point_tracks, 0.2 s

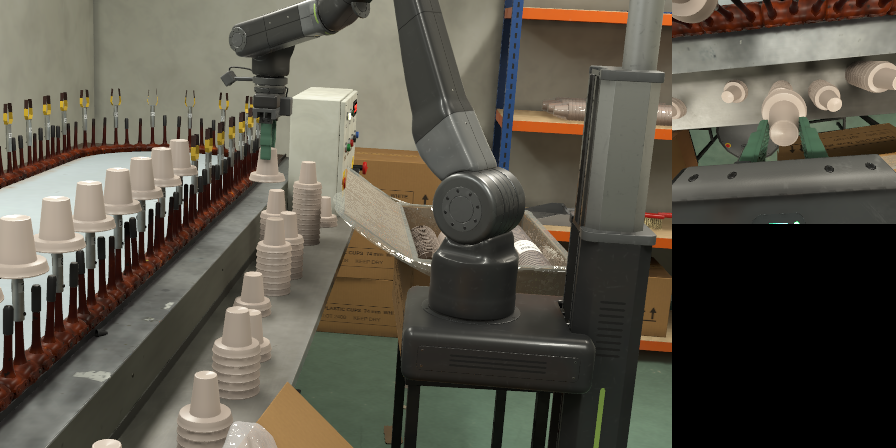R -139 -146 1857, -5 97 22, 10 -21 97, 36. Base. Camera 454, 5 -97 -22
0: (268.8, 91.8, 1.831)
1: (264.3, 153.0, 1.830)
2: (269.2, 149.2, 1.884)
base: (0.000, 0.000, 0.000)

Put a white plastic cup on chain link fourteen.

0: (257.0, 68.3, 1.833)
1: (252.8, 129.4, 1.834)
2: (257.6, 126.5, 1.885)
